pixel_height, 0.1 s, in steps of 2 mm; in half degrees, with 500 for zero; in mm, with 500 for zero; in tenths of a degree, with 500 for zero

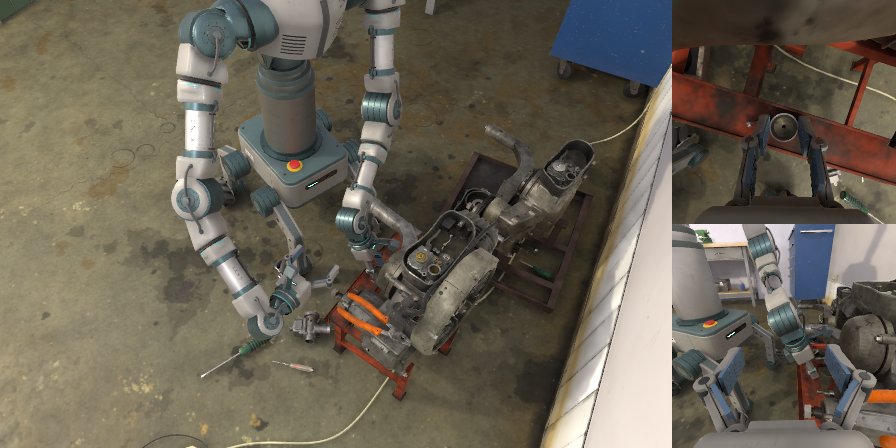R -39 1094 679, 54 7 84, 84 0 -54, 96. L 127 1317 777, 39 91 -14, -37 1 -93, 35. Base. Camera 1575, 0 81 58, 100 0 0

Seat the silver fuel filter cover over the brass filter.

R318257241 L377268129500500500494 B500500500
